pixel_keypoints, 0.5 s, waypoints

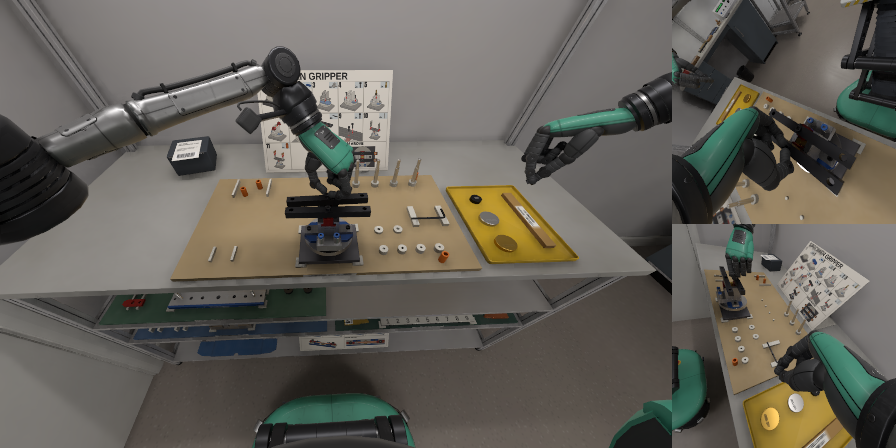R 374 -87 425, -24 81 53, -73 -51 45, 0, tips 10 46 123, 21 48 123, 6 44 68, -10 41 60, -22 41 54. L -14 -59 463, -6 63 77, -90 -37 24, 0, tips 17 -35 107, 19 -54 108, 6 -44 66, -10 -41 59, -22 -41 54. Base. Head -3 40. Camera 459, 1 -67 -74

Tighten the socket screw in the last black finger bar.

R747328501702434498687426504t501500500i500500500m500500499r500500500l500500500 L494377507486454505496460502t500504500i500495500m500500501r501500501l500500501 B500500500
